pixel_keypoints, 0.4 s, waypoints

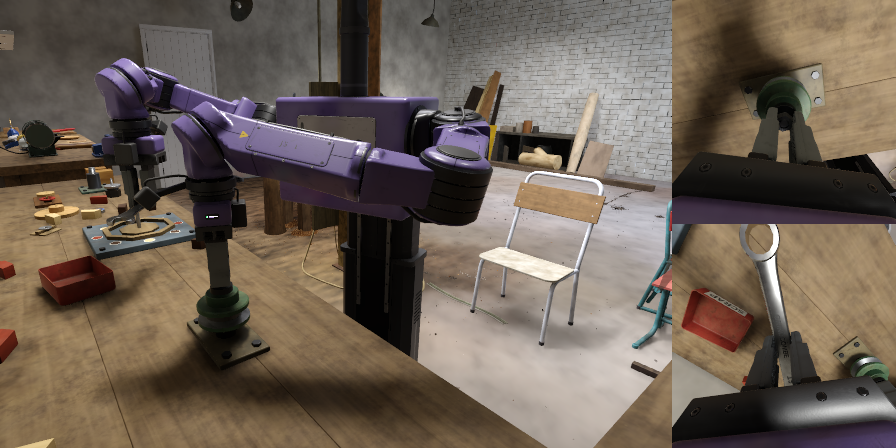R -370 -43 791, 0 95 30, 100 -1 2, 19. L -178 78 634, 0 95 31, -24 -30 93, 18. Base. Camera 379, -1 -95 -30

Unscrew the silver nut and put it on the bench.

R297369500302464500312464500 L377460501378572477390574526 B500500500
